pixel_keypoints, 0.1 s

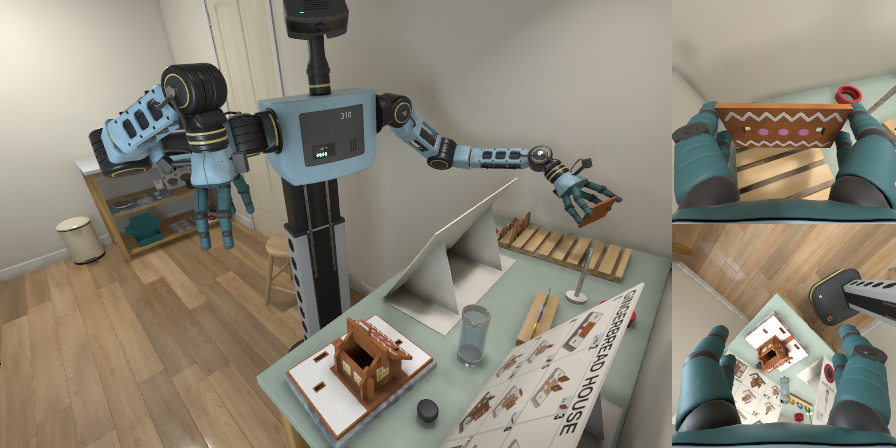R -187 -1 571, 8 89 45, 3 -46 89, 112, tips 19 -66 131, 19 66 131, -19 66 131, -19 -66 131. L 745 -40 919, 44 75 -48, -88 28 -37, 112, tips 19 70 128, 19 -72 128, -19 -69 129, -19 68 130. Base. Camera 606, -8 -89 -45

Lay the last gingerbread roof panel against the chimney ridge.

R377398500t500500500i500500500 L740401409742470454772455446t500495502i500508503m500505502r500494502 B500500500
